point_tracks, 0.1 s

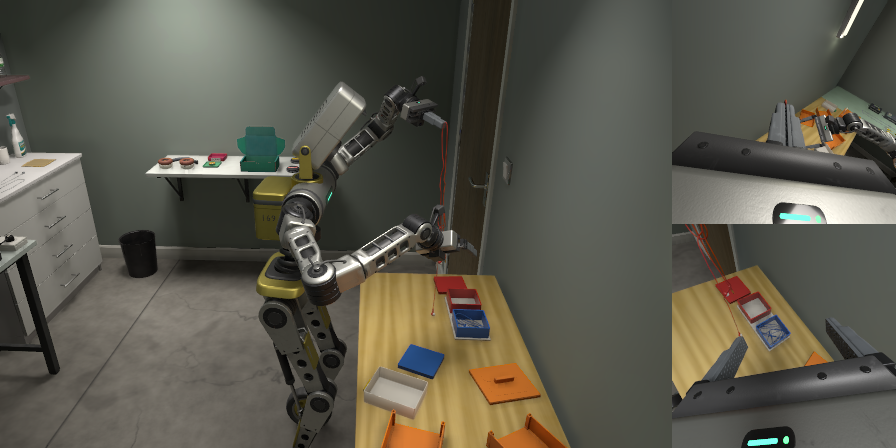R 335 89 1450, 61 37 70, 78 -15 -61, 110. L 320 -304 1548, 60 54 -59, -79 28 -55, 1. Base. Camera 1801, -1 -91 -41
0: (432.3, 239.5, 1.366)
1: (432.1, 256.6, 1.489)
2: (474.1, 251.5, 1.410)
10: (413.0, 106.9, 1.618)
11: (437.8, 123.5, 1.542)
12: (442.4, 122.4, 1.553)
base: (0.000, 0.000, 0.000)

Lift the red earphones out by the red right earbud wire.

10: (417.1, 99.6, 1.599)
11: (445.0, 110.5, 1.517)
12: (449.3, 109.4, 1.528)
